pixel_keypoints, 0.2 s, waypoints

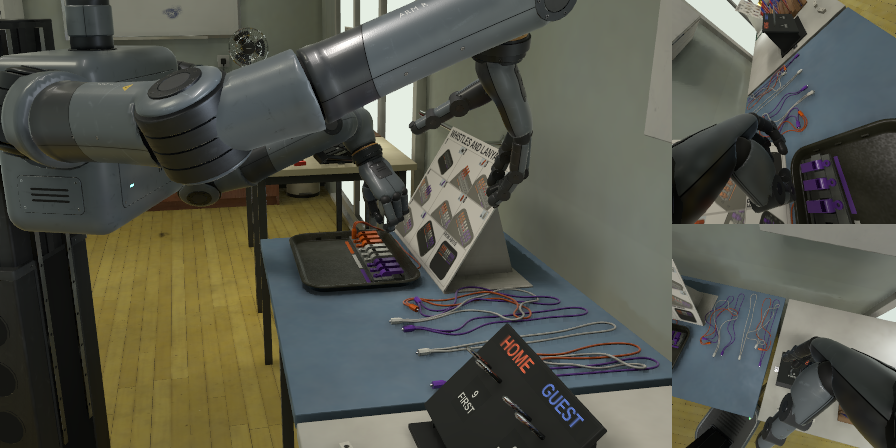R 147 -83 839, -56 61 55, 80 57 18, 96, tips 17 -13 122, 29 106 123, 6 107 125, -18 107 121. L 102 4 1439, 13 87 48, -54 -34 77, 9, tips 17 -28 108, 25 -64 110, 6 -44 75, -13 -40 67. Base. Camera 558, -1 -95 -30

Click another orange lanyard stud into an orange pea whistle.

R692288499584353499658438500t500500500i500500500m500500500r500500500 L559423456548500457558511454t500500500i500500500m500500500r500500499 B500500500
